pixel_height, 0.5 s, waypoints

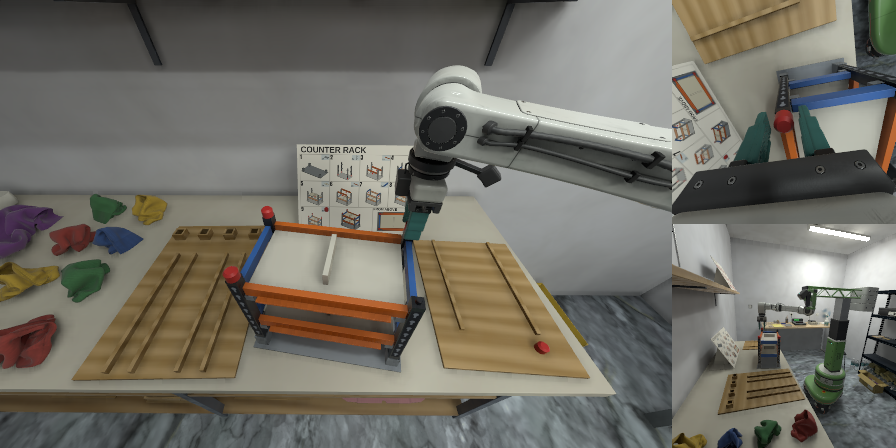R 150 314 333, 1 100 1, -16 1 -99, 38. Base. Head 0 43. Camera 591, 0 68 73, 100 0 0

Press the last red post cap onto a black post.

R421212312500500500508 B500500500 E500500
